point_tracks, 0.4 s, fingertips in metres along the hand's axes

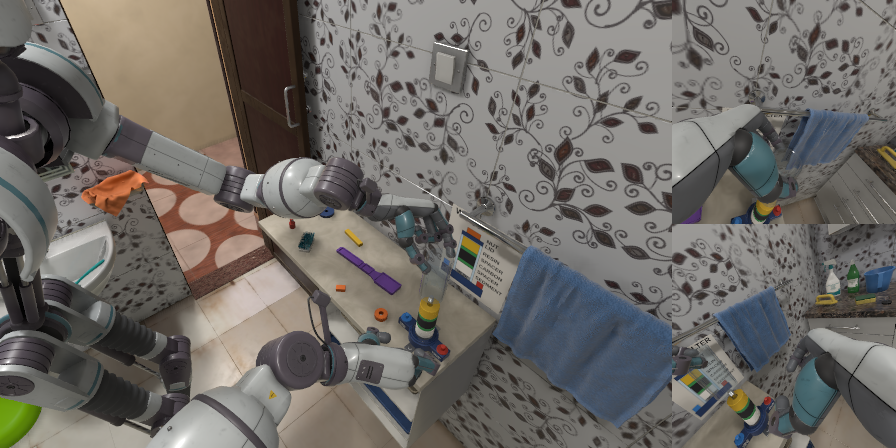R 128 232 713, 42 4 91, 86 31 -41, 29, tips 24 24 134, 24 92 136, 8 54 93. L 208 67 769, 45 89 -4, -82 40 -41, 32, tips 21 -22 153, 22 -92 155, 9 -55 79. Base. Camera 1616, -3 -75 -66
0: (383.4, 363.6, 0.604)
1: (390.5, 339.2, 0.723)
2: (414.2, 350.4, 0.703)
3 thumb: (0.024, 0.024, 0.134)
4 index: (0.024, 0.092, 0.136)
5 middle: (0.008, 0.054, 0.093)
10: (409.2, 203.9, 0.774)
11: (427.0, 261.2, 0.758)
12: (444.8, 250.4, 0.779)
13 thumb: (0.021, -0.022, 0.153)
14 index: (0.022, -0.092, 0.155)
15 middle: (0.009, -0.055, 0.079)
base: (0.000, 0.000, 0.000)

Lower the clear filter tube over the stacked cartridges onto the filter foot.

0: (383.6, 363.9, 0.604)
1: (390.6, 339.4, 0.723)
2: (414.4, 350.7, 0.703)
3 thumb: (0.024, 0.025, 0.134)
4 index: (0.025, 0.091, 0.136)
10: (408.5, 209.6, 0.784)
11: (429.0, 264.6, 0.771)
12: (441.4, 256.8, 0.786)
13 thumb: (0.023, -0.038, 0.151)
14 index: (0.024, -0.076, 0.152)
